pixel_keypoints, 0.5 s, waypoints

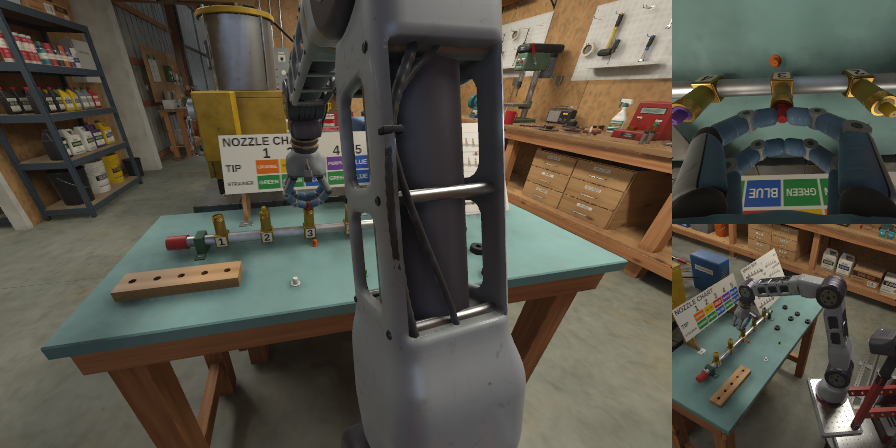R -76 -55 679, -4 77 64, -98 8 -17, 7, tips 18 -13 131, 18 10 131, -18 6 129, -18 -6 129. Base. Head -47 27. Camera 366, 0 -89 -46

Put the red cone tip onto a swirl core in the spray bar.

R469405507474469500467470501t500506497i500491495m500494497r500506497 B500500500
